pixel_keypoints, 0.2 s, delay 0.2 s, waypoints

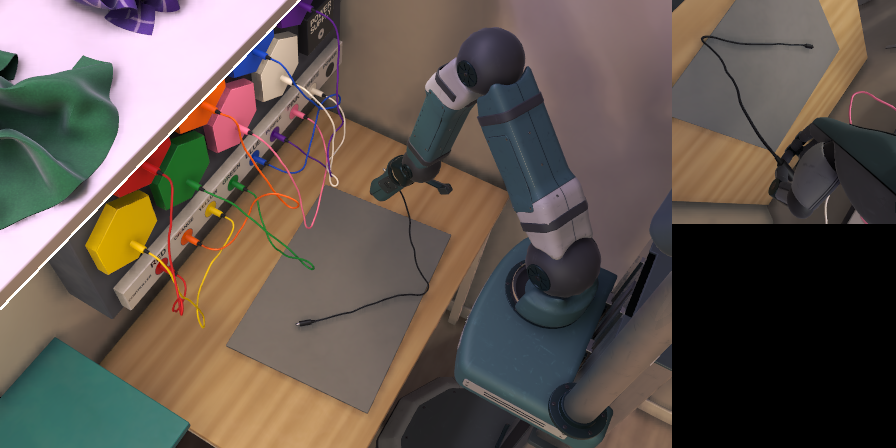R 125 -107 1586, 16 -32 93, -74 59 33, 0, tips 18 35 105, 19 57 108, 6 45 63. Base. Camera 1493, 1 -55 -83

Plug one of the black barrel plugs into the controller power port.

R571388507575363505572370504t502516491i504484488m500500500 B500500500
